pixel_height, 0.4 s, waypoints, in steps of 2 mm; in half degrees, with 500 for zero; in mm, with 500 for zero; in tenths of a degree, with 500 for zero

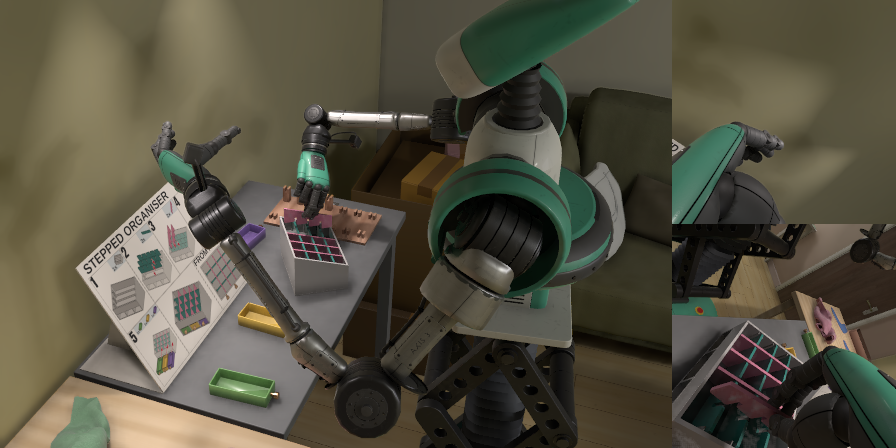R -53 1008 1579, -32 93 -19, 25 -11 -96, 0, tips 15 39 124, 24 52 125, 6 54 125, -10 43 56, -22 42 51. L -211 587 1158, 26 -17 95, 95 -13 -28, 96, tips 15 12 123, 21 -106 124, 4 -106 125, -13 -107 122, -28 -104 102. Base. Camera 1920, 1 55 84, 100 -1 0

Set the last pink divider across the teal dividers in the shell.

R308215451500501500500t502516494i497492497m499492496r500500500l500500500 L199130667500500500500
